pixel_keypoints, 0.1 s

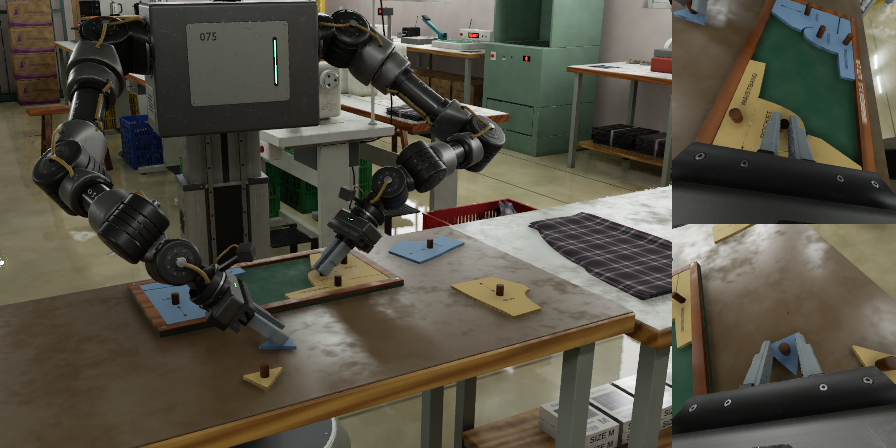R -95 175 1239, 74 56 37, 24 29 -93, 32. L -25 85 1502, -64 75 -15, -49 -26 83, 12. Camera 563, -1 -95 -30

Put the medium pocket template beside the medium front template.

R383600500441655488443662512 L525495500480557506493568495
